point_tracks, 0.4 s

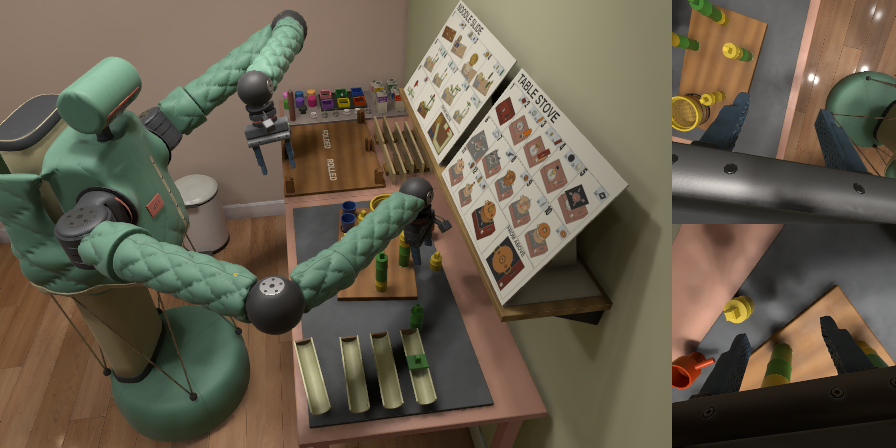R 247 78 1441, 19 75 63, -49 63 -60, 70. L -152 -152 1335, 22 86 45, -97 22 6, 66. Camera 1155, -4 -75 -66
0: (418.1, 218.5, 1.366)
1: (427.7, 240.0, 1.469)
2: (415.6, 261.0, 1.414)
10: (264.5, 122.2, 1.281)
11: (261.7, 169.2, 1.338)
12: (293.3, 161.9, 1.332)

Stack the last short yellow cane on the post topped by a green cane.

0: (437.7, 216.3, 1.421)
1: (441.1, 238.0, 1.528)
2: (428.6, 256.5, 1.472)
10: (264.6, 122.0, 1.281)
11: (261.8, 169.0, 1.338)
12: (293.4, 161.7, 1.333)
